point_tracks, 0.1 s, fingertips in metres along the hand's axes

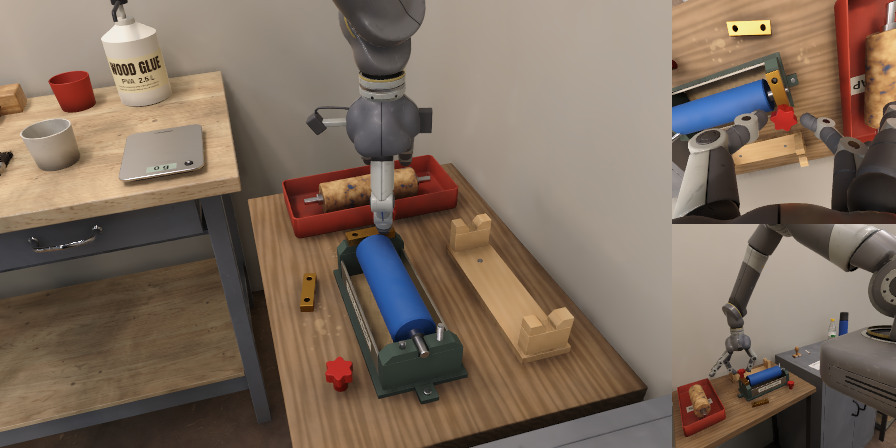R 73 -28 784, 7 81 58, 11 -59 80, 44, tips 0 -35 176, 30 124 157, 0 33 178, -30 123 159. Base. Camera 564, -7 -81 -58
0: (382.2, 131.0, 0.714)
1: (382.8, 216.6, 0.758)
2: (384.3, 192.7, 0.810)
3 thumb: (0.000, -0.035, 0.176)
4 index: (0.030, 0.124, 0.157)
5 middle: (0.000, 0.033, 0.178)
6 ring: (-0.030, 0.123, 0.159)
base: (0.000, 0.000, 0.000)

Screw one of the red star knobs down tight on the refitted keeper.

0: (382.7, 130.8, 0.715)
1: (393.3, 215.2, 0.759)
2: (374.4, 194.0, 0.809)
3 thumb: (0.000, -0.035, 0.175)
4 index: (0.030, 0.125, 0.157)
5 middle: (0.000, 0.034, 0.178)
6 ring: (-0.030, 0.125, 0.157)
